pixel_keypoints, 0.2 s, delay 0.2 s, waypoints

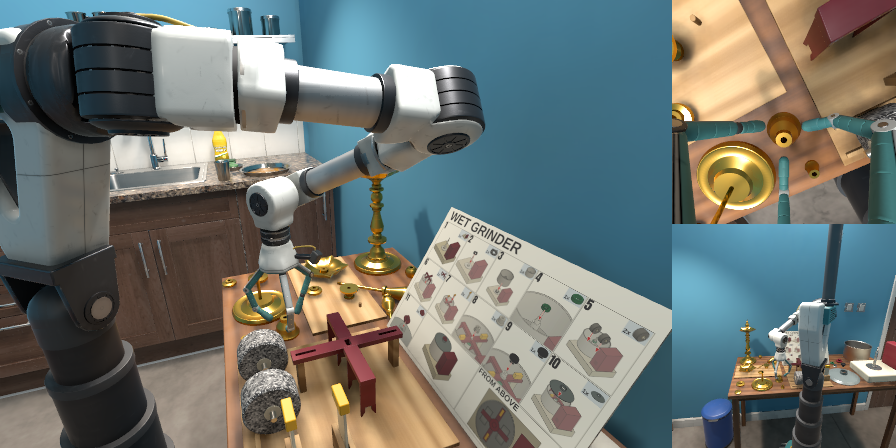R -112 224 809, 5 94 35, -65 29 -70, 58, tips 0 -36 181, 30 17 181, -31 18 181. Base. Camera 509, -5 -94 -35

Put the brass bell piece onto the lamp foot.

R446597515462655511439679518t500500500i500500500m500500500 B500500500
